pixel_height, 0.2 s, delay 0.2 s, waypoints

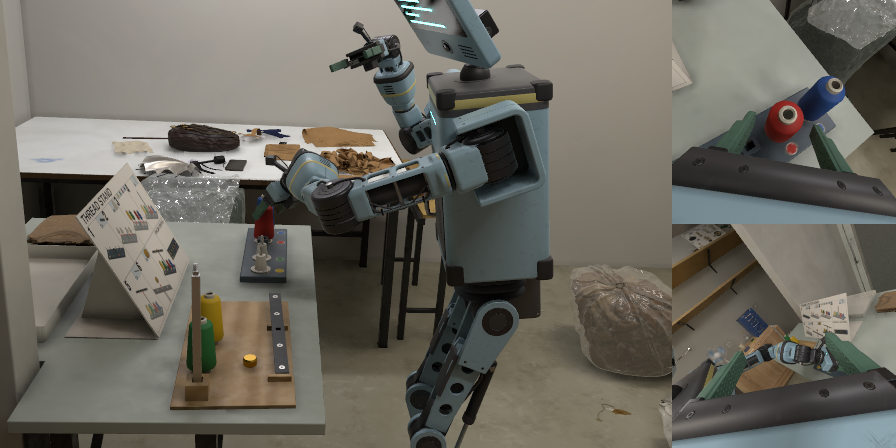R 50 214 1988, -52 13 -84, -75 41 53, 110. L -155 610 1814, -50 76 41, 64 0 77, 76. Base. Camera 724, 2 33 94, 100 -5 0

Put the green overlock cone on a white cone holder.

R349060510500500500500 L272205138501500500500 B500500500
